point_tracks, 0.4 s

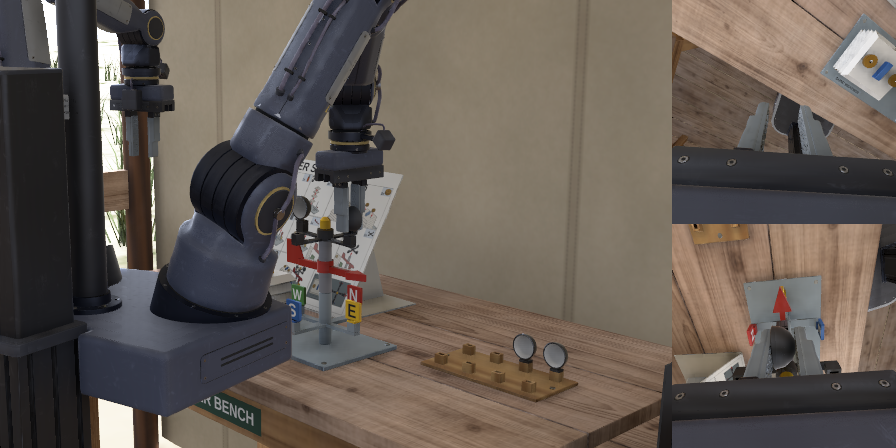R 22 -1 1619, 0 98 19, -74 13 -66, 21. L -359 -138 1853, -1 98 19, 94 7 -35, 31. Base. Camera 533, 0 -98 -19
0: (348.7, 149.2, 1.596)
1: (357.6, 220.9, 1.632)
2: (339.3, 224.1, 1.605)
10: (140.7, 84.1, 1.831)
11: (154.4, 149.6, 1.845)
12: (130.9, 148.4, 1.862)
base: (0.000, 0.000, 0.000)

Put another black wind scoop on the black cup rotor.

0: (348.8, 147.8, 1.596)
1: (361.3, 218.9, 1.638)
2: (335.6, 223.4, 1.599)
10: (140.7, 84.2, 1.831)
11: (154.3, 149.7, 1.845)
12: (130.8, 148.4, 1.862)
